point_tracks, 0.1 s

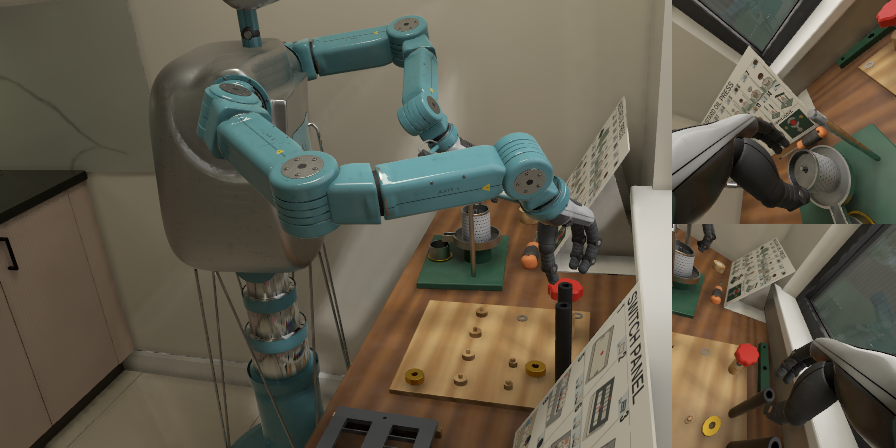R 345 67 988, 12 91 39, 85 -30 43, 38, tips 15 20 124, 24 73 125, 7 74 125. L 292 -58 1385, 12 83 55, -99 10 6, 63, tips 16 -8 124, 24 -86 125, 7 -86 125. Base. Camera 680, -12 -91 -39
0: (566.1, 193.5, 0.941)
1: (551.5, 274.5, 0.975)
2: (578.5, 261.7, 1.001)
3: (0.015, 0.020, 0.124)
4: (0.024, 0.073, 0.125)
5: (0.007, 0.074, 0.125)
10: (473.8, 144.6, 1.319)
11: (454.2, 197.7, 1.387)
12: (493.8, 193.5, 1.382)
13: (0.016, -0.008, 0.124)
14: (0.024, -0.086, 0.125)
15: (0.007, -0.086, 0.125)
base: (0.000, 0.000, 0.000)

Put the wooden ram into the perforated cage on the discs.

0: (566.1, 193.4, 0.941)
1: (551.4, 274.5, 0.975)
2: (578.7, 261.6, 1.001)
10: (484.1, 134.9, 1.319)
11: (463.0, 189.2, 1.385)
12: (504.7, 184.9, 1.380)
13: (0.016, -0.006, 0.124)
14: (0.024, -0.088, 0.125)
15: (0.006, -0.088, 0.125)
